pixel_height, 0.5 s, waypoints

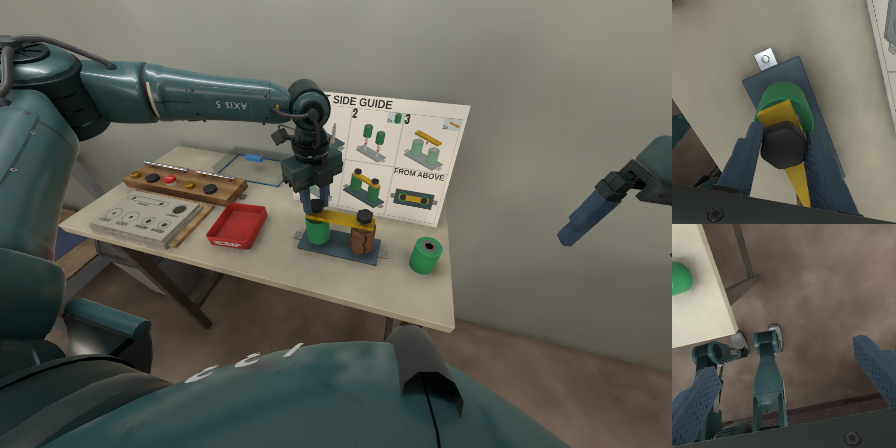R 351 220 177, 0 100 -1, 96 0 -27, 110. L -44 344 390, 0 100 0, 79 0 62, 34. Base. Head 16 46. Camera 467, 0 72 69, 100 0 0

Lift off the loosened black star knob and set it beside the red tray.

R627244248 L315203126500423499468 B500500500 E500500
